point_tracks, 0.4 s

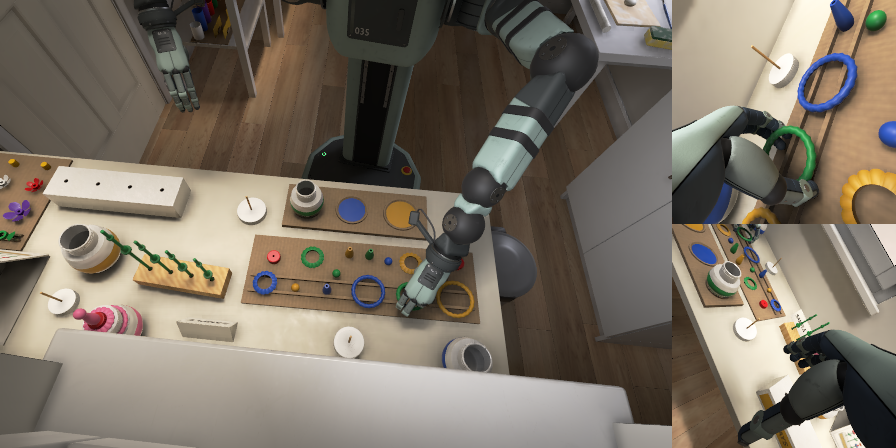R -304 -282 724, -2 47 88, 31 84 -44, 81, tips 13 -10 103, 18 89 104, 3 90 105, -11 90 102. L 156 149 725, -2 48 88, 55 -73 41, 48, tips 12 -7 105, 20 -69 105, 5 -66 105, -8 -35 48. Base. Camera 1478, 2 -47 -88
0: (166.1, 33.4, 0.618)
1: (186.8, 72.6, 0.746)
2: (192.6, 104.9, 0.702)
3: (0.013, -0.010, 0.103)
4: (0.018, 0.089, 0.104)
5: (0.003, 0.090, 0.105)
6: (-0.011, 0.090, 0.102)
10: (423.5, 274.5, 0.620)
11: (416.8, 281.3, 0.739)
12: (401.8, 307.9, 0.711)
13: (0.012, -0.007, 0.105)
14: (0.020, -0.069, 0.105)
15: (0.005, -0.066, 0.105)
16: (-0.008, -0.035, 0.048)
base: (0.000, 0.000, 0.000)

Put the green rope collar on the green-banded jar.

0: (166.2, 33.4, 0.618)
1: (186.8, 72.5, 0.746)
2: (192.6, 104.8, 0.702)
10: (423.2, 269.0, 0.606)
11: (415.0, 279.5, 0.723)
12: (402.7, 300.6, 0.701)
13: (0.013, -0.018, 0.104)
14: (0.019, -0.063, 0.105)
15: (0.005, -0.065, 0.105)
16: (-0.008, -0.036, 0.047)
